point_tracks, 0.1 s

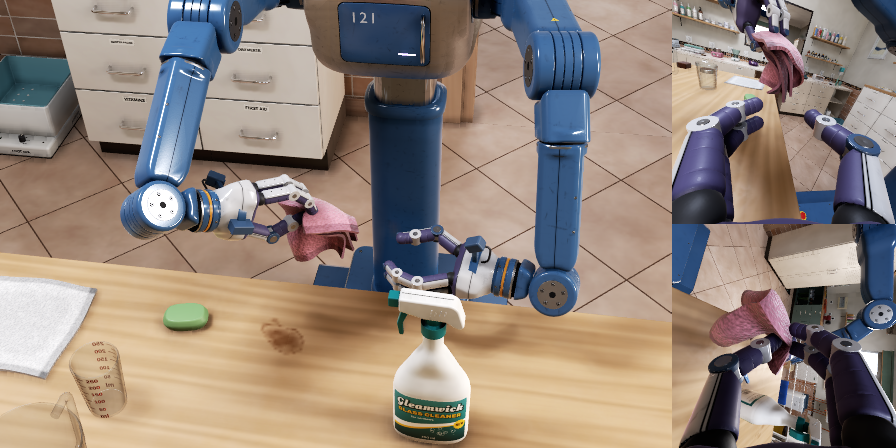R -49 -19 1381, 84 0 55, 33 -79 -51, 6, tips 0 -11 144, 12 13 146, -12 11 145. L 98 48 1426, -94 -20 27, 32 -76 57, 45, tips 0 32 145, 12 -31 147, -12 -31 147. Camera 1113, -5 -75 -66
0: (228.4, 210.1, 1.316)
1: (298.9, 217.2, 1.388)
2: (304.4, 203.4, 1.375)
3: (0.000, -0.011, 0.144)
4: (0.012, 0.013, 0.146)
5: (-0.012, 0.011, 0.145)
10: (476.6, 270.7, 1.394)
11: (405.1, 237.7, 1.445)
12: (393.0, 271.1, 1.408)
13: (0.000, 0.032, 0.145)
14: (0.012, -0.031, 0.147)
15: (-0.012, -0.031, 0.147)

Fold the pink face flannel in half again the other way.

0: (229.6, 208.5, 1.315)
1: (299.9, 213.9, 1.387)
2: (304.4, 202.9, 1.377)
3: (0.000, -0.007, 0.143)
4: (0.012, 0.010, 0.144)
5: (-0.012, 0.009, 0.145)
10: (474.8, 270.9, 1.398)
11: (403.8, 236.0, 1.446)
12: (391.4, 268.9, 1.409)
13: (0.000, 0.031, 0.145)
15: (-0.012, -0.032, 0.147)
